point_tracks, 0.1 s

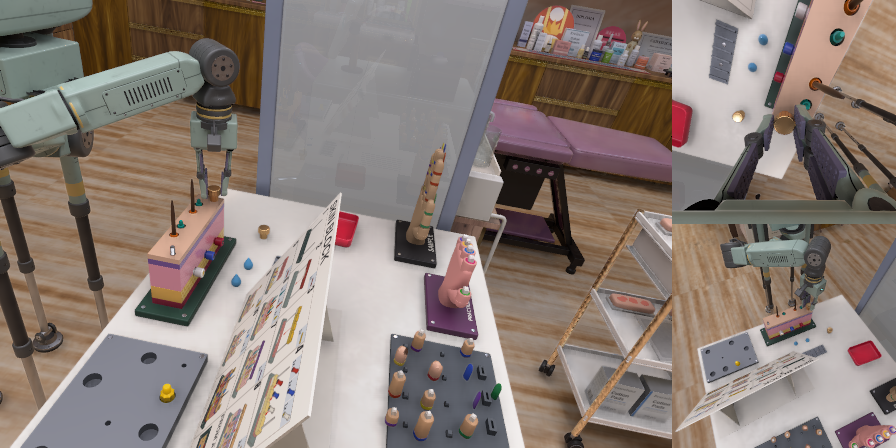R -248 -77 913, -14 83 54, -97 0 -26, 25. Camera 622, 14 -83 -53
0: (213.2, 129.5, 0.849)
1: (224.8, 185.4, 0.919)
2: (201.7, 184.9, 0.907)

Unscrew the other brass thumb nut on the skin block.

0: (213.0, 129.7, 0.849)
1: (222.4, 183.0, 0.926)
2: (203.6, 187.6, 0.900)
